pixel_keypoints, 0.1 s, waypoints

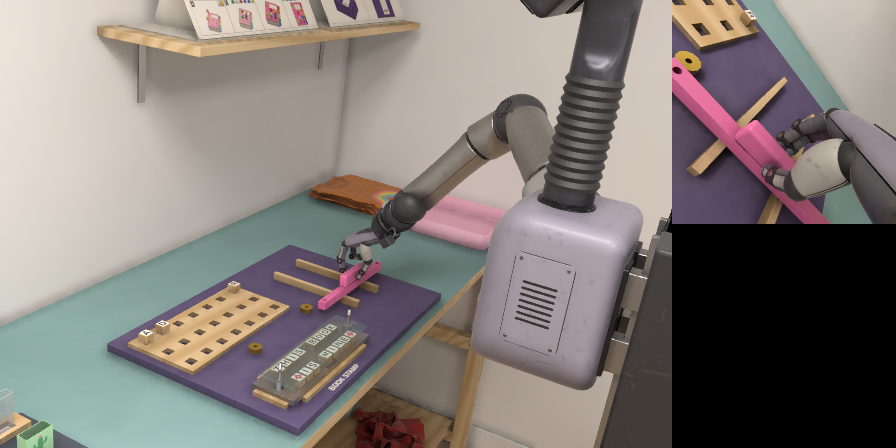R 37 105 1581, -10 93 36, -87 -26 42, 11, tips 13 30 103, 20 53 104, 5 54 104, -8 34 52. Base. Camera 726, 11 -93 -36

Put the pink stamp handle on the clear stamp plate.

R523493500521574502512570498t502515495i499492497m499492497r500500498 B500501501
